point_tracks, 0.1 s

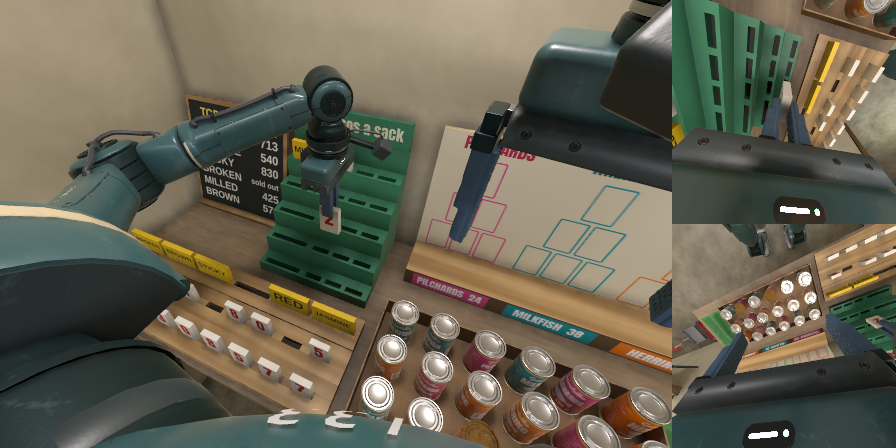R 144 22 201, 0 73 68, -83 -38 41, 110. L -11 -31 574, 1 72 70, -42 64 -65, 11. Base. Head 34 43. Camera 624, 0 -73 -68
0: (705.2, 52.3, 0.119)
1: (683.4, 305.2, 0.174)
2: (456.4, 218.5, 0.228)
10: (327.6, 149.3, 0.491)
11: (325.4, 211.3, 0.564)
12: (332.5, 201.3, 0.584)
base: (0.000, 0.000, 0.000)
head: (0.599, 0.749)

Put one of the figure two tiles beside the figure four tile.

0: (705.8, 52.3, 0.119)
1: (683.6, 305.5, 0.174)
2: (456.4, 218.6, 0.228)
10: (339.9, 124.2, 0.500)
11: (337.3, 186.9, 0.577)
12: (342.8, 179.2, 0.594)
head: (0.598, 0.748)
